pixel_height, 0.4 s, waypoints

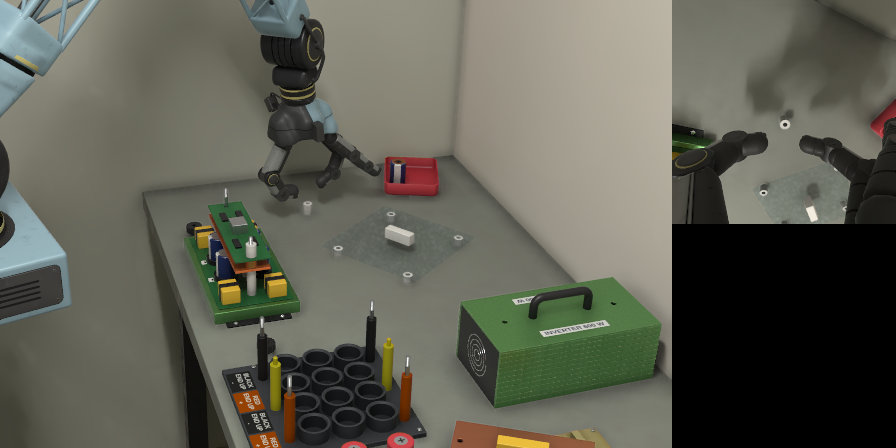R -33 872 1758, 9 99 5, 84 -11 53, 37, tips 0 -32 158, 30 125 157, 0 29 160, -30 122 159. Base. Camera 922, 1 47 88, 100 -2 0

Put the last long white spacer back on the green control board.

R308193038501499499500t500500500i500500500m500500500r500503497 B500500500
